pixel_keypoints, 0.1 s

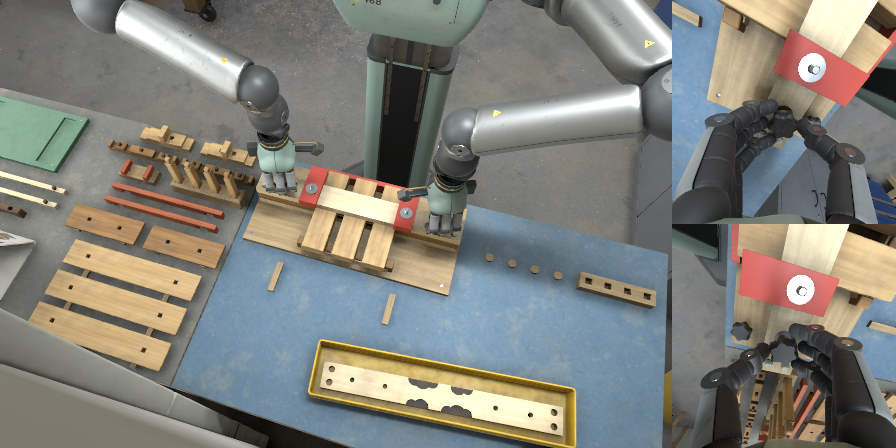R -117 -102 1139, 3 44 90, 3 90 -44, 31, tips 0 -25 145, 23 15 145, 0 24 147, -23 15 145. L 217 -15 1085, 3 45 89, -7 -89 45, 32, tips 0 24 145, 23 -16 145, 0 -26 147, -23 -16 145. Base. Camera 1064, -3 -44 -90

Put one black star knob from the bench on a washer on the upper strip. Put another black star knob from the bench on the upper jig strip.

R440385500441417500453446500t500498500i500503500m500502500r500503500 L609445500592473500608504500t500501499i500497500m500498500r500497500 B500500500
